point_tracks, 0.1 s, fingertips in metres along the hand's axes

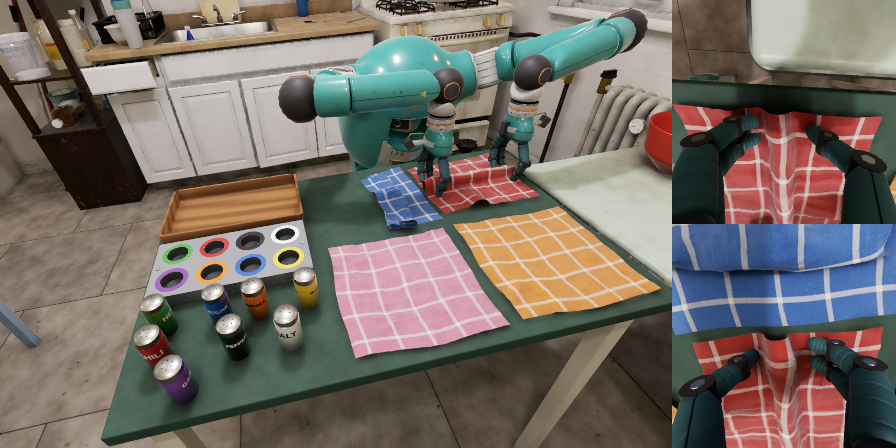R 239 -100 857, 6 79 62, -21 -59 78, 54, tips 0 -36 146, 12 34 147, -12 36 147. L 435 -139 886, 6 80 60, 21 58 -79, 50, tips 0 33 146, 12 -33 146, -12 -34 147. Base. Camera 480, -6 -79 -61
0: (437.7, 137.2, 0.783)
1: (438.3, 190.5, 0.828)
2: (425.6, 175.4, 0.886)
3 thumb: (0.000, -0.036, 0.146)
4 index: (0.012, 0.034, 0.147)
5 middle: (-0.012, 0.036, 0.147)
10: (517.3, 123.3, 0.813)
11: (513.6, 175.3, 0.858)
12: (497.3, 162.7, 0.913)
13 thumb: (0.000, 0.033, 0.146)
14 index: (0.012, -0.033, 0.146)
15 middle: (-0.012, -0.034, 0.147)
base: (0.000, 0.000, 0.000)

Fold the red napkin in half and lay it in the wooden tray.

0: (437.4, 138.0, 0.785)
1: (437.7, 190.9, 0.831)
2: (425.5, 176.2, 0.887)
3 thumb: (0.000, -0.033, 0.145)
4 index: (0.012, 0.037, 0.147)
5 middle: (-0.012, 0.035, 0.148)
10: (516.7, 124.2, 0.816)
11: (512.0, 175.1, 0.865)
12: (497.7, 164.1, 0.913)
13 thumb: (0.000, 0.029, 0.146)
14 index: (0.012, -0.030, 0.147)
15 middle: (-0.012, -0.029, 0.147)
